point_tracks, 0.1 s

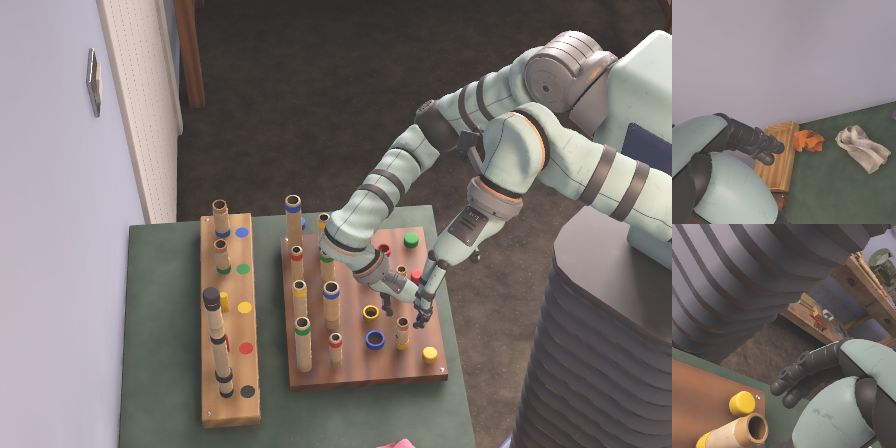R 118 160 1917, 5 68 73, 90 28 -32, 40, tips 12 13 104, 20 65 106, 5 65 105. L 137 68 1336, 1 64 77, 69 -56 46, 81, tips 13 10 103, 18 -89 104, 3 -90 105. Base. Camera 1668, -1 -64 -77
0: (402.4, 269.7, 1.830)
1: (387.1, 309.5, 1.927)
2: (418.9, 319.9, 1.908)
3: (0.012, 0.013, 0.104)
4: (0.020, 0.065, 0.106)
5: (0.005, 0.065, 0.105)
10: (455.5, 215.4, 1.244)
11: (474.2, 255.5, 1.359)
12: (421.1, 304.1, 1.313)
13: (0.013, 0.010, 0.103)
14: (0.018, -0.089, 0.104)
15: (0.003, -0.090, 0.105)
base: (0.000, 0.000, 0.000)

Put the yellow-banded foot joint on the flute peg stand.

0: (401.8, 270.6, 1.831)
1: (386.3, 311.4, 1.926)
2: (419.4, 319.1, 1.911)
4: (0.020, 0.066, 0.105)
5: (0.005, 0.066, 0.105)
10: (455.6, 215.6, 1.244)
11: (474.2, 255.7, 1.359)
12: (421.1, 304.2, 1.313)
